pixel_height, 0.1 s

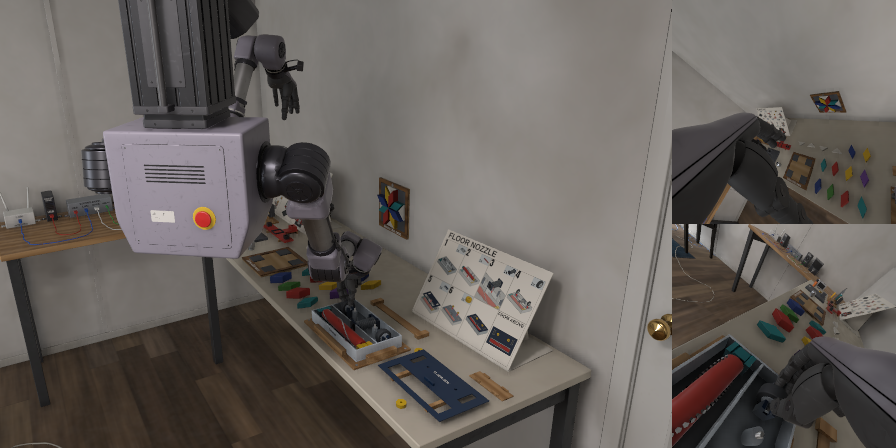R 19 902 1718, 3 100 -3, -54 4 84, 11, tips 16 33 124, 22 60 125, 5 58 125, -12 43 55, -28 40 51. L -150 299 1803, 0 100 0, -19 0 -98, 96, tips 15 12 123, 26 -105 124, 5 -106 125, -16 -106 122, -40 -102 103. Base. Camera 967, -1 35 94, 100 2 0

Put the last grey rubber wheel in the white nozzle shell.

R347300065500500500489t500508498i500497499m500494497r500500500l500500500 L288112668
